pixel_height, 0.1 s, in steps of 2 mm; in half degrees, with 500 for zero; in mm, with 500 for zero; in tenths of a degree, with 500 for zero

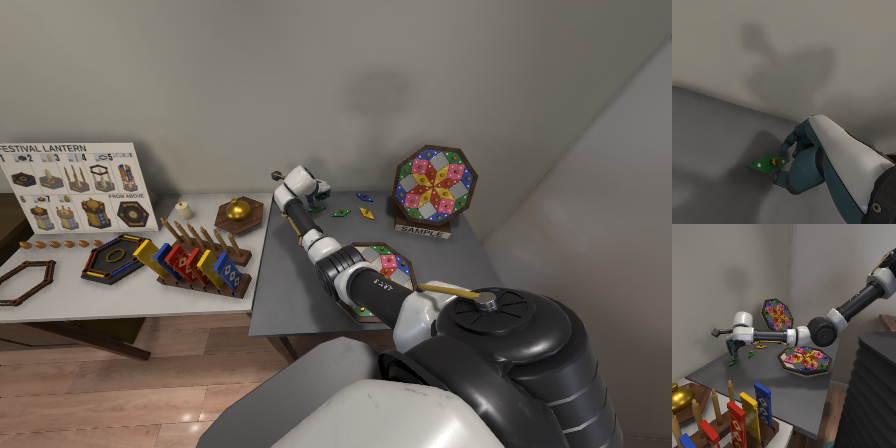R -64 613 625, 1 100 3, 37 -3 93, 17, tips 15 24 124, 15 69 125, 7 44 74, -10 40 66, -21 39 60. Base. Camera 1435, 2 76 65, 100 -2 0

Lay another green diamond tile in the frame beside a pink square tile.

R315202410500500500498t500503500i500497500m500500499r500500500l500500500 B500500500
